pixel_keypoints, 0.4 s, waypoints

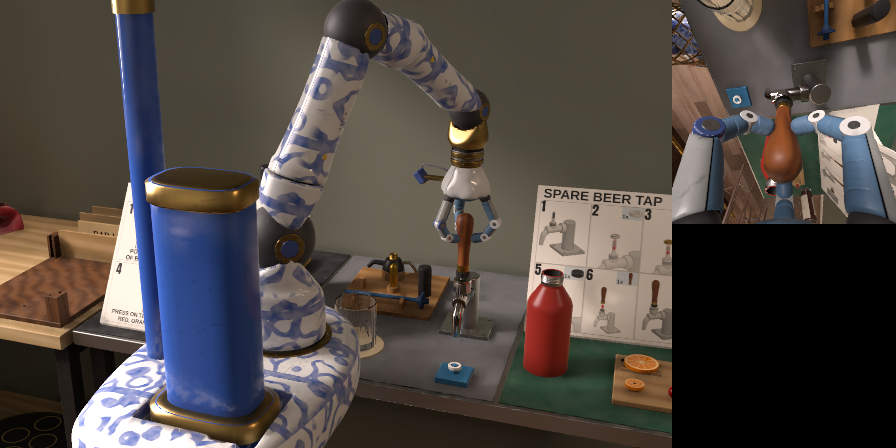R 240 31 1603, 1 94 33, 85 -18 50, 23, tips 0 -19 132, 16 8 133, -18 12 132. Base. Camera 786, -1 -94 -34

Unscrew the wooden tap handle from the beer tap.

R628432499626526497625519500t500506496i490494494m510497495 B500500500
